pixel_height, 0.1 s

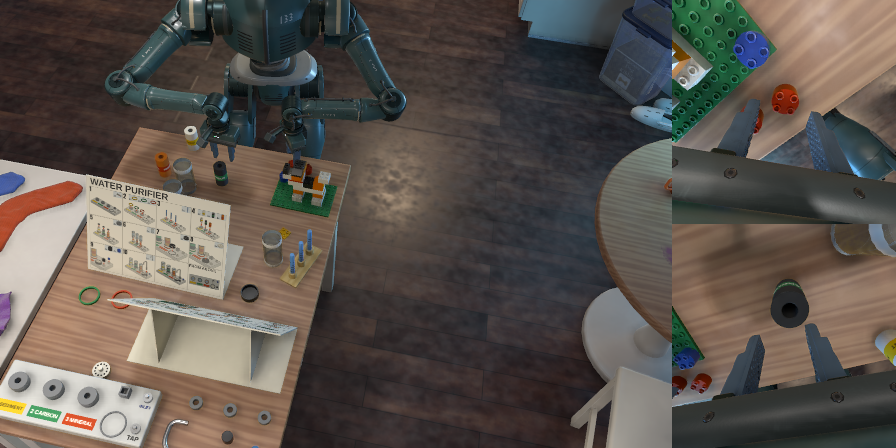R -297 1456 1307, 0 100 0, -96 0 26, 42. L -83 1509 1361, 0 100 0, -40 0 92, 48. Base. Camera 1567, 3 81 59, 100 -4 0

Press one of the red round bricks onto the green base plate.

R223154111 L292159035500500498500 B500500500
